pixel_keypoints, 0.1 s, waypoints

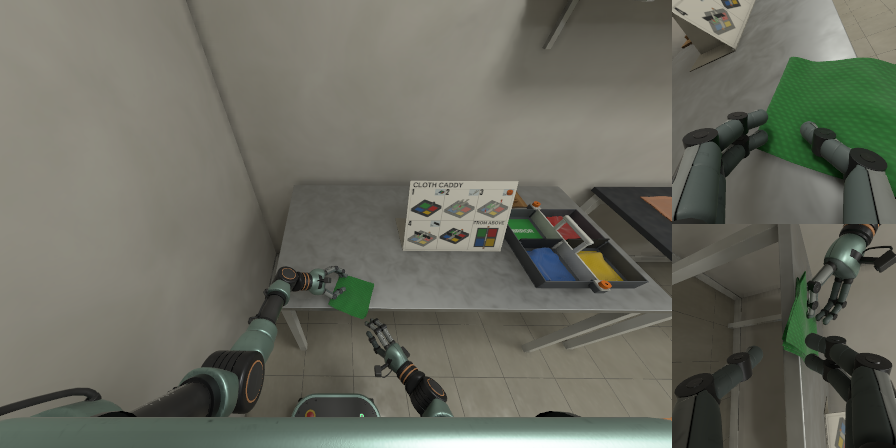R 117 358 760, -53 -41 74, 0 -87 -49, 42, tips 0 -30 145, 12 29 147, -12 29 147. L 23 221 850, 80 16 58, -1 96 -27, 32, tips 0 25 146, 12 -24 147, -12 -24 146. Base. Head 0 49. Camera 1610, 0 -66 -75

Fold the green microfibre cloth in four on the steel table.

R558703502533665501534649500t500499500i500500500m500500500 L478585502505599499505573503t500505501i500500500m500501500 B501500500 E497502
